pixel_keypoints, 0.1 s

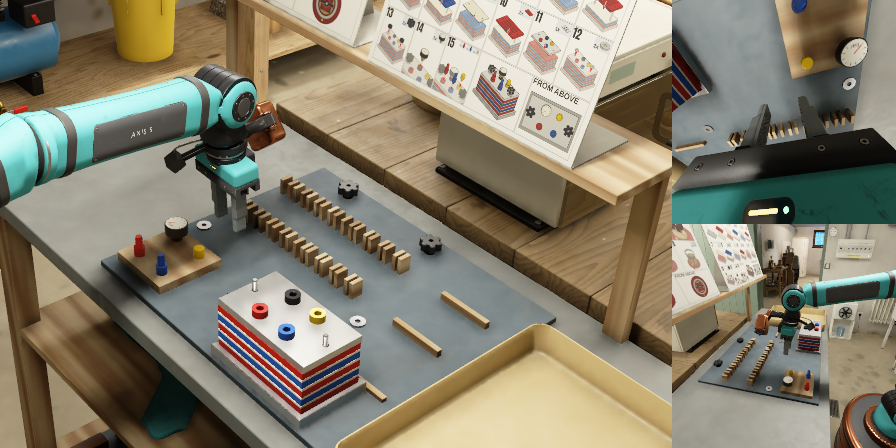R -172 -12 1816, 0 80 60, -64 -47 61, 40. Base. Camera 1146, 5 -82 -56

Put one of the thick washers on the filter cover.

R378388541393488541367468537 B500500500
